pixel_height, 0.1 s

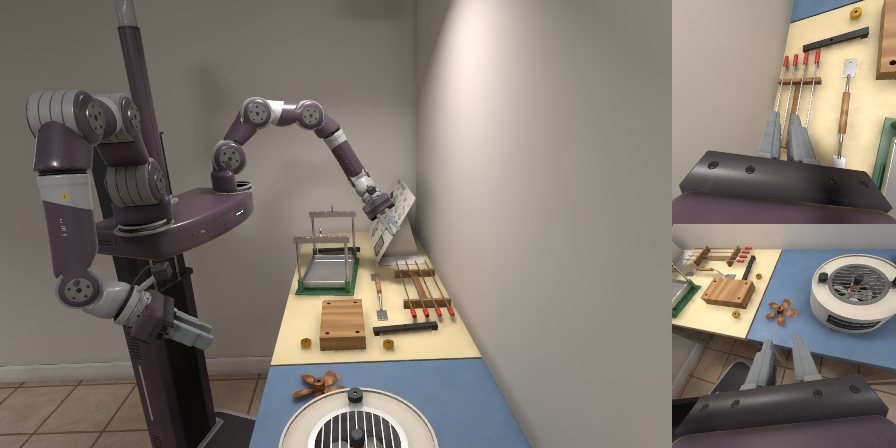R -272 414 653, 72 64 27, 36 0 -93, 26. L 171 425 1248, 48 71 -53, -83 55 -1, 15. Base. Camera 631, -2 30 95, 100 5 0

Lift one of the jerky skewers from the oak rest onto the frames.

R203334218500500500500 L394229205500500500500 B505486501
